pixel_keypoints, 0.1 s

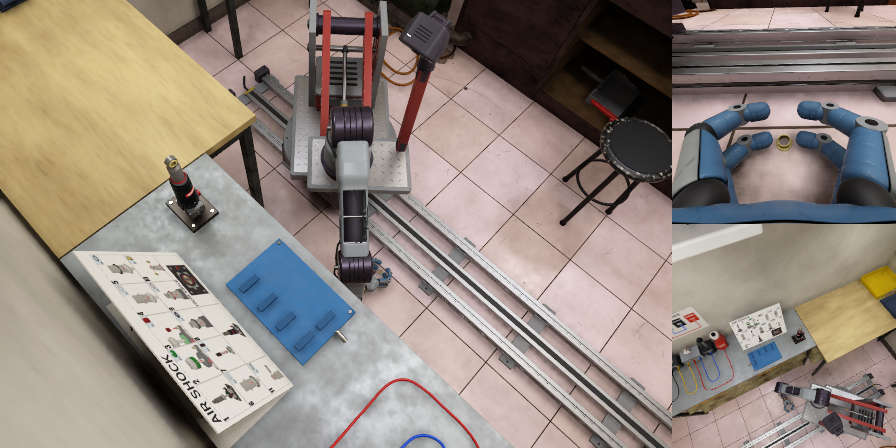R 195 180 2017, 64 -43 64, 71 65 -27, 26, tips 18 -21 131, 18 21 131, -18 21 130, -18 -21 131. Base. Camera 1907, 6 -43 -90

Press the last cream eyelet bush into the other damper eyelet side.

R529585500543560500549568501t500504500i500495499m500496500r500504500 B500500500
